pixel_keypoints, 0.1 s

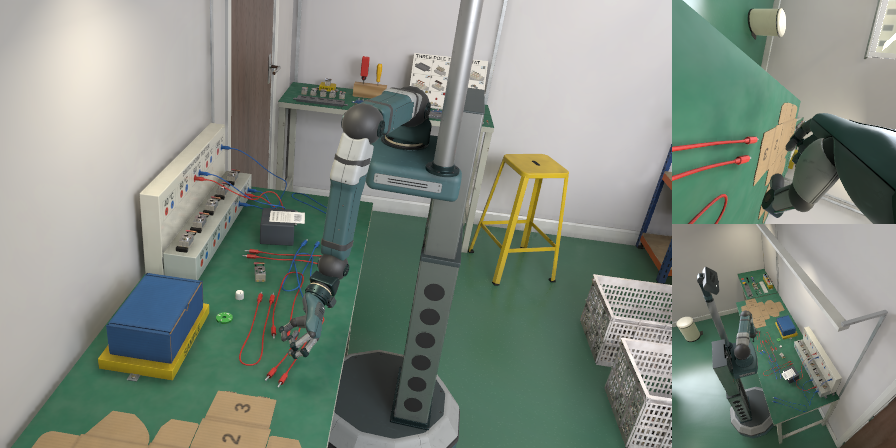R -124 292 1457, -80 61 0, 35 46 -81, 25, tips 16 19 106, 16 75 108, 6 44 74. Base. Camera 1824, 8 -88 -47

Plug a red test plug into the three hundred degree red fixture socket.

R488655503444691504452712500t500500501i500500500m500500499 B500500500
